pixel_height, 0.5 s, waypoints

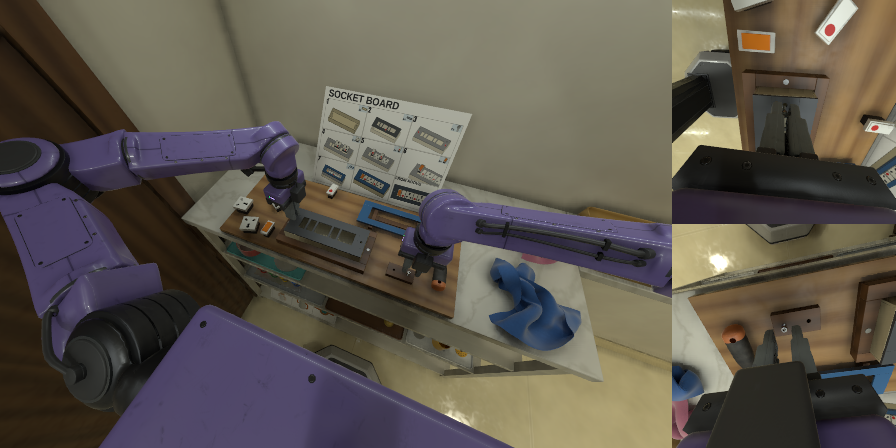R 185 509 227, 0 100 0, -93 0 37, 20. L -118 483 376, 1 100 1, 48 -1 88, 8. Base. Head 22 55. Camera 586, 0 82 57, 100 0 0

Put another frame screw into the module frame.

R409270053500500500500 L292212104500500500492
